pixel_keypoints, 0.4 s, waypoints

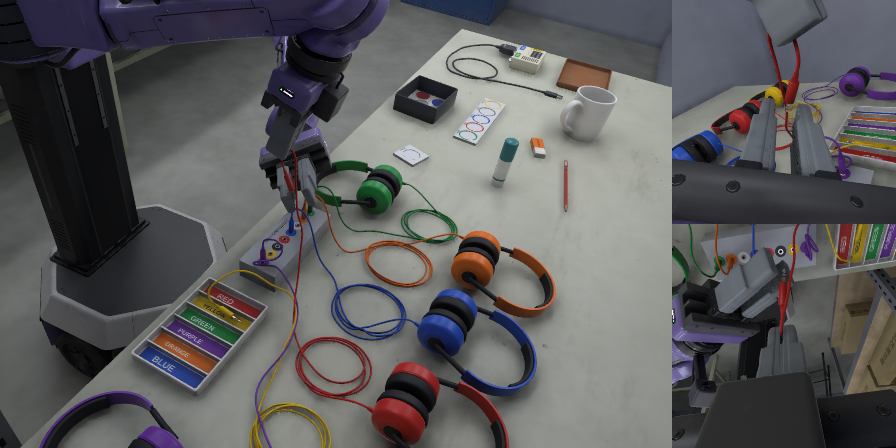R -69 -100 671, -36 61 71, -44 56 -70, 1. L -51 -37 714, 9 62 -78, -93 33 15, 18. Camera 1327, 9 -75 -66

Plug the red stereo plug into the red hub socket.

R475264500447376498441385502 L459392493451467491472455492
